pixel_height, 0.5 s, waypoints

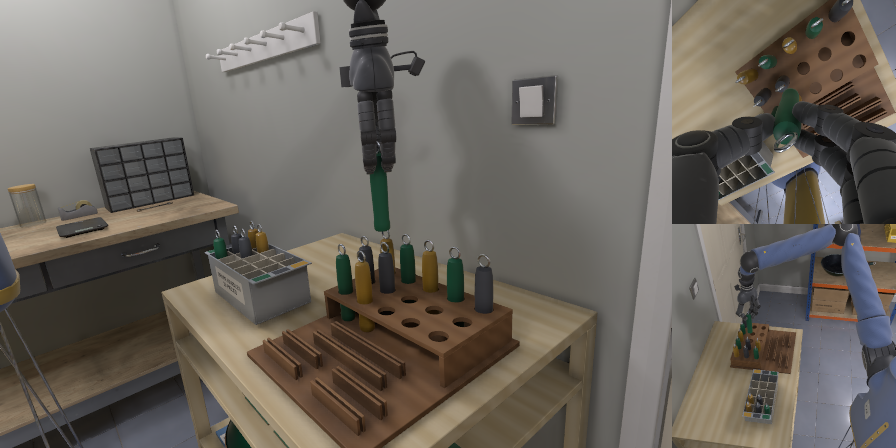R 61 101 716, 1 100 8, -1 8 -100, 14, tips 0 -19 176, 15 17 178, -15 19 178. Base. Camera 432, -3 28 96, 100 10 0

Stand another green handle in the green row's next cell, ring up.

R286174301498499501486t500513495i500489496m500488496 B500500500
